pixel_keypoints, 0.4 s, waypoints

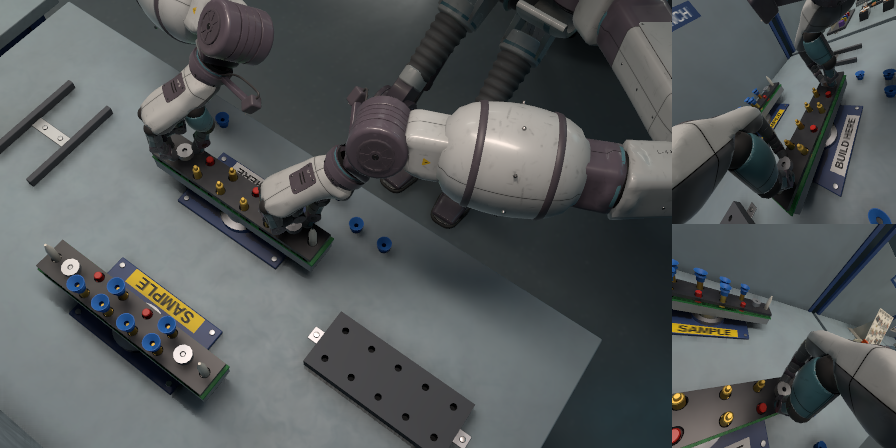R -252 -124 1126, -2 45 89, -96 22 -14, 10, tips 20 37 153, 23 78 154, 9 56 79. L -66 -3 1068, -3 47 88, 97 -21 14, 9, tips 22 -38 153, 23 -79 155, 9 -56 79. Base. Camera 1058, 2 -45 -89

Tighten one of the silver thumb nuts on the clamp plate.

R334322500358384500337391500t500499500i500501500m500500500 L454437502468493502448499502t500501500i500499500m500500500 B500500500
